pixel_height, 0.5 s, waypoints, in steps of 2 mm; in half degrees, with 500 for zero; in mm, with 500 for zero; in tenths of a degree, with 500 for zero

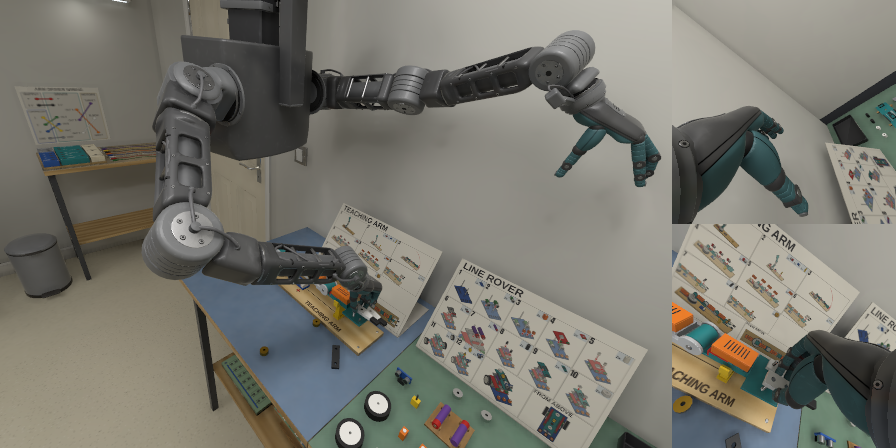R 129 608 654, -2 100 1, 74 1 68, 17, tips 15 30 125, 24 61 126, 7 62 125, -10 42 56. L 508 139 544, 25 96 14, -84 14 53, 96, tips 15 12 123, 21 -106 124, 4 -106 125, -13 -107 122. Base. Camera 1591, 5 47 88, 100 -10 0

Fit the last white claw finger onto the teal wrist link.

R358307489499500497486t501513497i499493498m500494498r500500500 L598174726500500500500t500500500i500500500m500500500 B500500500
